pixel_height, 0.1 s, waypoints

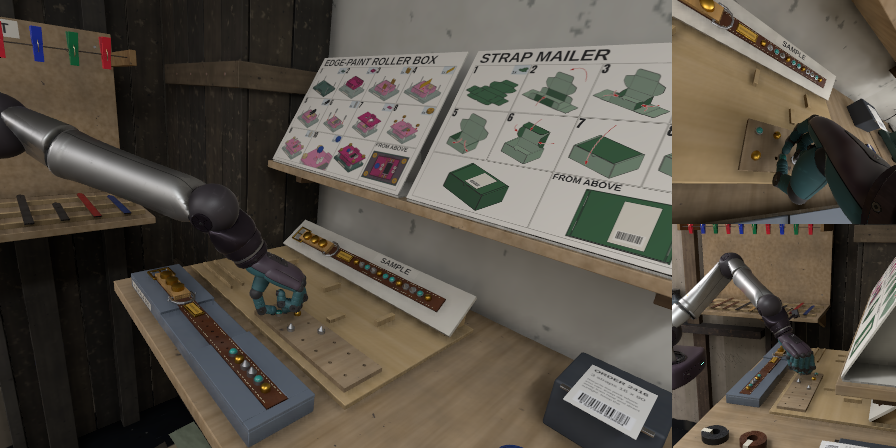R -70 373 615, 0 100 0, 95 0 32, 2, tips 18 33 107, 18 57 108, 6 44 68, -9 40 61, -21 40 55. Base. Camera 402, 2 30 95, 100 -8 0

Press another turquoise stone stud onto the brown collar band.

R260320043500499500498t500508495i502492495m500500497r499501498l500500498 B501500500
